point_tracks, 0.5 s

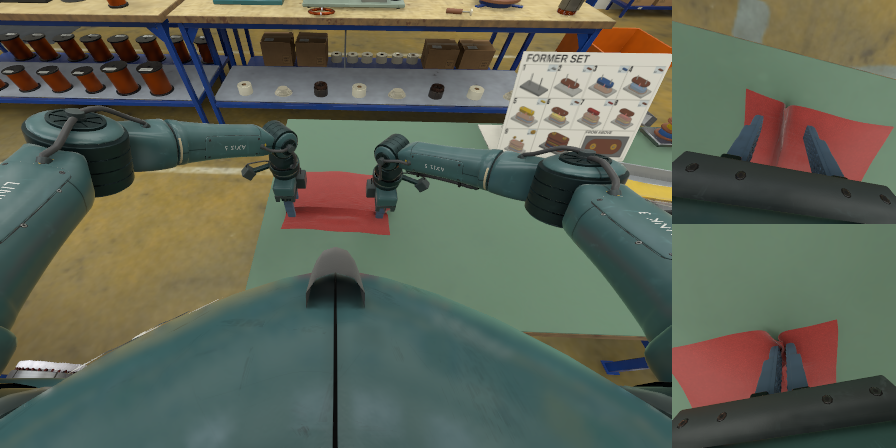R 121 -34 714, 0 57 82, -3 82 -57, 8. L -117 -55 699, 0 57 82, 4 -82 57, 54. Base. Head 0 55. Camera 1419, 0 -57 -82
0: (385.0, 180.7, 0.616)
1: (378.0, 207.1, 0.722)
2: (378.7, 215.0, 0.706)
10: (284.9, 170.4, 0.600)
11: (293.8, 192.8, 0.720)
12: (290.3, 213.6, 0.678)
base: (0.000, 0.000, 0.000)
head: (-0.002, 0.962)

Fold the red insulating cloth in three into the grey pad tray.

0: (385.4, 180.6, 0.615)
1: (378.4, 207.2, 0.721)
2: (379.1, 214.8, 0.706)
10: (286.4, 176.6, 0.617)
11: (294.9, 197.4, 0.736)
12: (291.5, 218.1, 0.694)
head: (0.000, 0.961)
